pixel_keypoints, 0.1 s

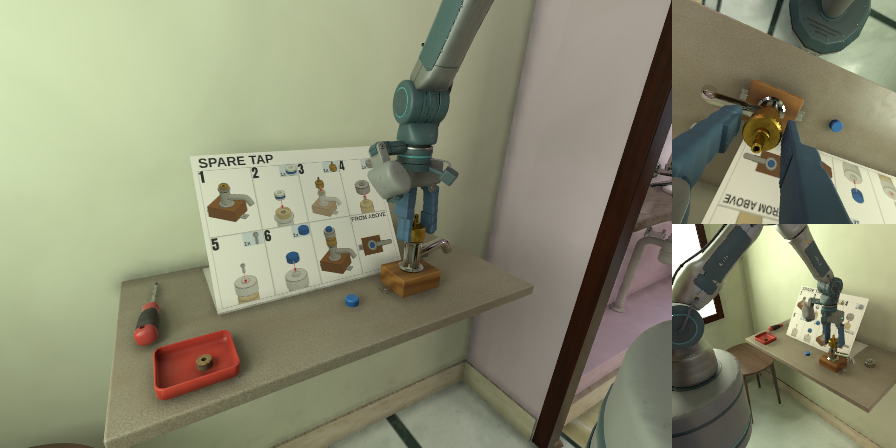R 141 20 684, -3 93 35, -84 17 -51, 52. Base. Camera 381, 2 -93 -36

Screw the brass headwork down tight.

R580428488578508505568526471 B500500500
